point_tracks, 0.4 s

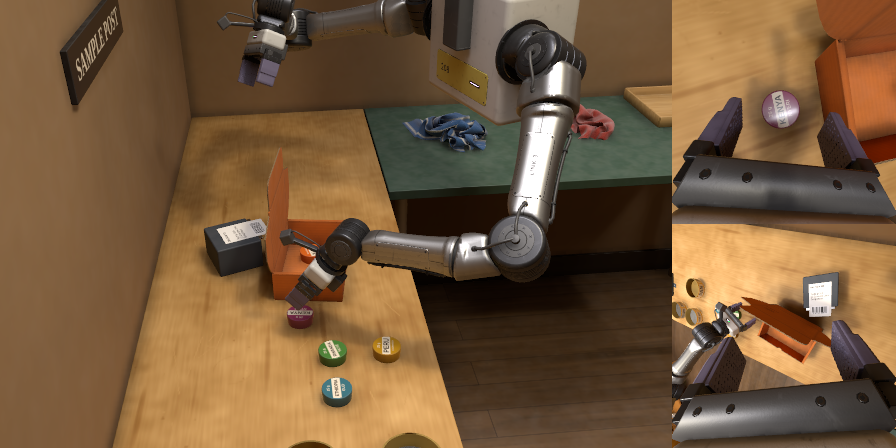R -177 -320 1584, -27 96 4, -49 -17 86, 94. L -65 136 1509, -52 58 62, 40 -48 78, 83. Base. Camera 985, -2 -86 -51
0: (269.2, 25.2, 1.579)
1: (265.5, 78.1, 1.535)
2: (245.1, 78.3, 1.632)
10: (333.5, 255.8, 1.434)
11: (314.1, 274.3, 1.550)
12: (293.1, 301.3, 1.469)
base: (0.000, 0.000, 0.000)

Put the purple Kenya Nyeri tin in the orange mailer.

0: (269.3, 25.2, 1.579)
1: (265.5, 78.1, 1.535)
2: (245.2, 78.2, 1.632)
10: (330.0, 264.3, 1.450)
11: (311.1, 282.1, 1.565)
12: (290.1, 309.2, 1.484)
